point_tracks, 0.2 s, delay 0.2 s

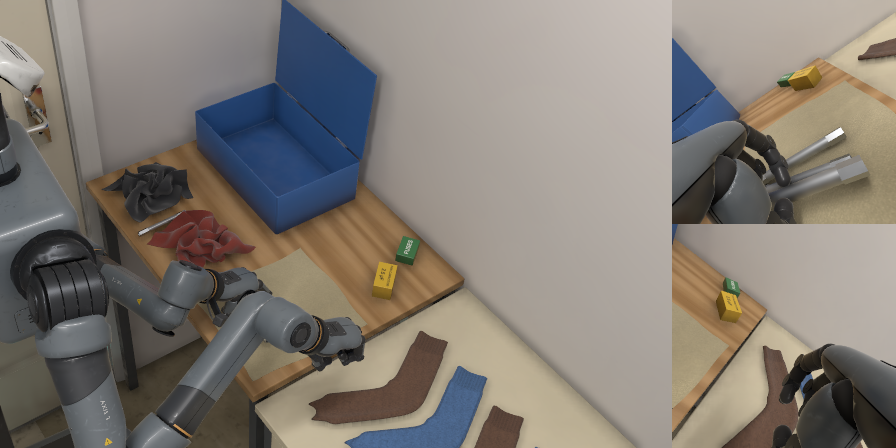R 2 244 1643, 1 68 73, 85 -39 35, 10, tips 17 28 107, 26 65 109, 6 43 75, -13 40 67. L -172 176 1823, 10 64 76, -70 59 -40, 4, tips 17 -31 107, 25 -57 110, 6 -45 65, -13 -42 58. Base. Camera 2242, 7 -71 -70
0: (335.3, 317.5, 1.556)
1: (329.0, 361.3, 1.638)
2: (343.1, 353.9, 1.649)
3: (0.017, 0.028, 0.107)
4: (0.026, 0.065, 0.109)
5: (0.006, 0.043, 0.075)
6: (-0.013, 0.040, 0.067)
10: (238.4, 275.2, 1.731)
11: (244.8, 314.3, 1.818)
12: (253.6, 306.8, 1.827)
13: (0.017, -0.031, 0.107)
14: (0.025, -0.057, 0.110)
15: (0.006, -0.045, 0.065)
16: (-0.013, -0.042, 0.058)
base: (0.000, 0.000, 0.000)

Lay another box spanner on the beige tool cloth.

0: (335.3, 317.5, 1.556)
1: (328.9, 361.3, 1.638)
2: (343.1, 353.8, 1.649)
3: (0.017, 0.027, 0.107)
6: (-0.013, 0.041, 0.066)
10: (239.9, 279.6, 1.744)
11: (245.5, 318.5, 1.831)
12: (252.9, 312.3, 1.839)
13: (0.018, -0.035, 0.106)
14: (0.025, -0.054, 0.108)
